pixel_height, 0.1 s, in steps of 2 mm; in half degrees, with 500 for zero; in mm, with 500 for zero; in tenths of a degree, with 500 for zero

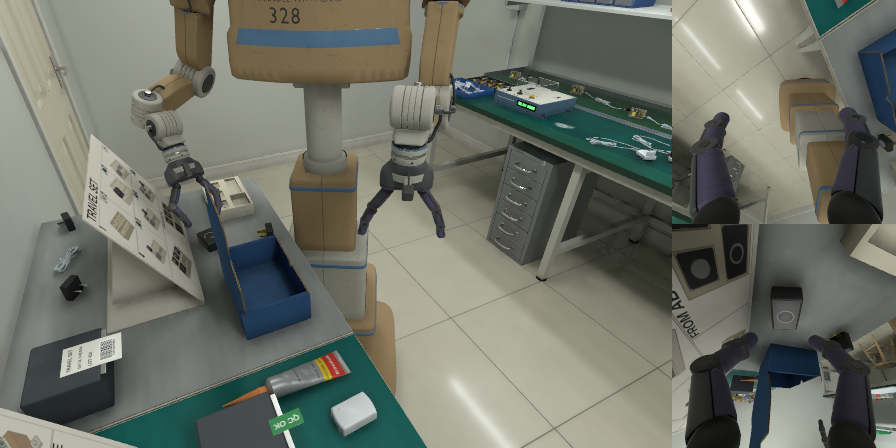R -344 549 849, 32 87 -38, 76 0 65, 61, tips 0 -40 146, 0 38 147. L 118 443 629, 0 100 0, -100 0 9, 126, tips 0 75 146, 0 -74 147. Base. Camera 1480, -1 56 83, 100 1 0

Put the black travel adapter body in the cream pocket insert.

R202216464500500500501t500500500i500501500 L400229518500500500500 B500500500
